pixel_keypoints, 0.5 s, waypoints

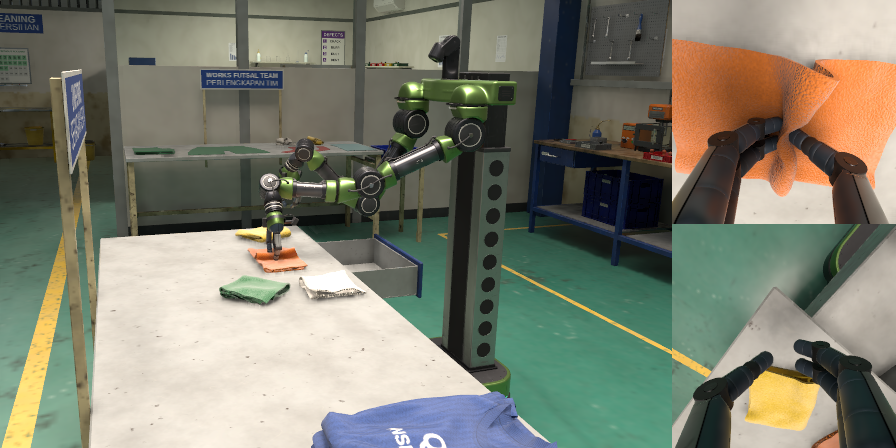R -190 -81 2598, -2 97 23, 90 11 -43, 22, tips 0 -20 146, 12 19 147, -12 19 146. L -208 107 2186, -2 97 23, 35 22 -91, 5, tips 0 13 144, 12 -10 146, -12 -9 146. Base. Camera 1441, 1 -97 -23

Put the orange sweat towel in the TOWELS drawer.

R452425500447468501458470499t500500500i500500500m500501500 L438490499439543501439541497t500476487i500519491m500520491 B500500500
